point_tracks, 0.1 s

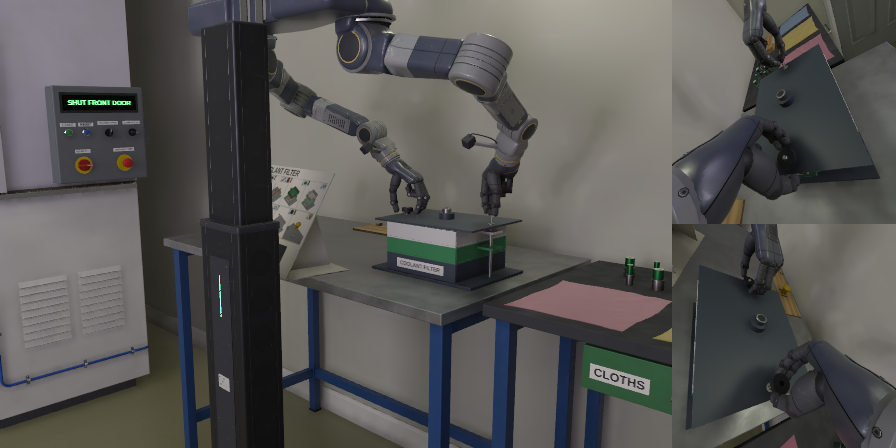R 383 -37 1514, 1 98 17, -5 -17 98, 23, tips 15 25 125, 24 64 126, 6 64 125, -10 43 56, -22 42 51. L 197 -43 1713, 1 99 17, -89 -7 45, 46, tips 15 -16 124, 24 -78 125, 6 -77 125, -10 -40 66, -22 -39 59. Base. Camera 1270, -1 -99 -17
0: (492.9, 158.8, 1.493)
1: (493.8, 209.2, 1.493)
2: (488.5, 206.6, 1.535)
3: (0.015, 0.025, 0.125)
4: (0.024, 0.064, 0.126)
5: (0.006, 0.064, 0.125)
6: (-0.010, 0.043, 0.056)
7: (-0.022, 0.042, 0.051)
10: (406.6, 164.0, 1.693)
11: (395.0, 206.7, 1.728)
12: (417.5, 208.1, 1.698)
13: (0.015, -0.016, 0.124)
14: (0.024, -0.078, 0.125)
15: (0.006, -0.077, 0.125)
16: (-0.010, -0.040, 0.066)
17: (-0.022, -0.039, 0.059)
base: (0.000, 0.000, 0.000)

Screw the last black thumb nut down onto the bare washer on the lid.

0: (492.9, 160.0, 1.494)
1: (492.9, 209.9, 1.501)
2: (489.5, 208.2, 1.529)
3: (0.017, 0.041, 0.121)
4: (0.022, 0.053, 0.123)
5: (0.006, 0.061, 0.124)
6: (-0.011, 0.042, 0.056)
7: (-0.021, 0.042, 0.052)
10: (406.6, 164.0, 1.693)
11: (395.1, 206.7, 1.728)
12: (417.5, 208.1, 1.698)
15: (0.007, -0.077, 0.125)
17: (-0.021, -0.039, 0.059)
